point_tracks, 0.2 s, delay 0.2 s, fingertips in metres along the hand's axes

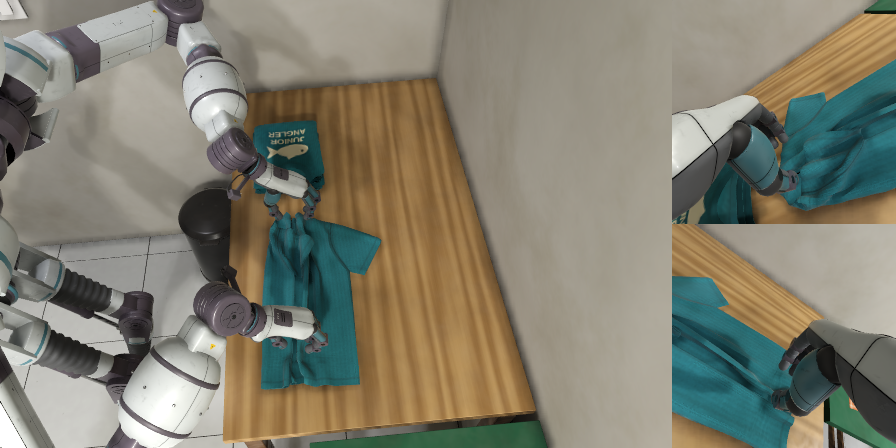R -88 257 1157, 2 58 81, 100 -7 2, 37, tips 22 29 153, 29 86 154, 6 86 154. L -111 -28 1361, 3 59 81, -99 10 -3, 51, tips 21 -22 153, 30 -94 154, 6 -94 154. Base. Camera 1181, -3 -58 -81
0: (289.8, 316.3, 1.059)
1: (281.8, 341.5, 1.156)
2: (307.8, 339.5, 1.157)
3 thumb: (0.022, 0.029, 0.153)
4 index: (0.029, 0.086, 0.154)
5 middle: (0.006, 0.086, 0.154)
10: (286.7, 181.7, 1.265)
11: (277.8, 213.5, 1.360)
12: (305.6, 210.9, 1.362)
13 thumb: (0.021, -0.022, 0.153)
14 index: (0.030, -0.094, 0.154)
15 middle: (0.006, -0.094, 0.154)
base: (0.000, 0.000, 0.000)

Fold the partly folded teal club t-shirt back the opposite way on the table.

0: (292.7, 312.5, 1.031)
1: (284.2, 338.6, 1.128)
2: (310.9, 336.6, 1.130)
5 middle: (0.006, 0.087, 0.154)
10: (289.0, 173.1, 1.241)
11: (279.7, 206.1, 1.336)
12: (308.0, 203.4, 1.339)
13 thumb: (0.022, -0.022, 0.153)
14 index: (0.029, -0.094, 0.154)
